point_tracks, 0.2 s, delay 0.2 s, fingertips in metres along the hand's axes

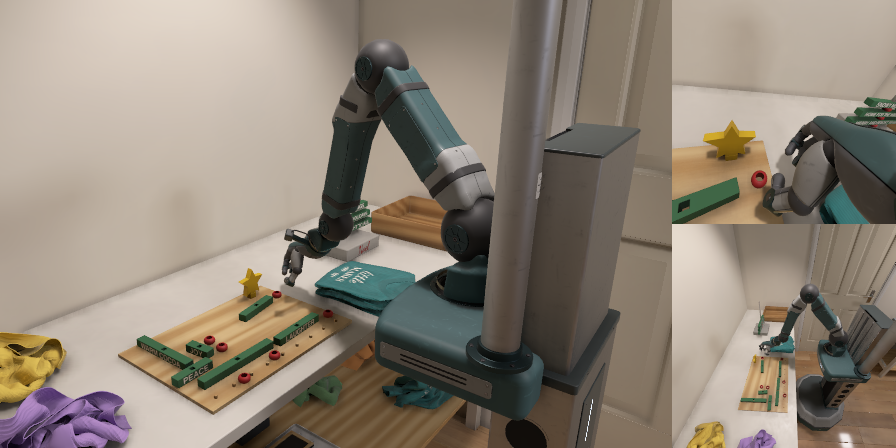R -125 137 1350, -42 88 23, -22 -34 91, 19, tips 17 23 106, 17 71 107, 6 44 75. Base. Camera 1371, 0 -94 -33
0: (303.9, 236.5, 1.323)
1: (284.8, 282.9, 1.333)
2: (282.7, 276.0, 1.368)
3 thumb: (0.017, 0.023, 0.106)
4 index: (0.017, 0.071, 0.107)
5 middle: (0.006, 0.044, 0.075)
base: (0.000, 0.000, 0.000)

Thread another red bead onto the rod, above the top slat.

0: (303.9, 242.3, 1.316)
1: (282.7, 288.3, 1.323)
2: (280.9, 281.2, 1.360)
5 middle: (0.006, 0.043, 0.074)
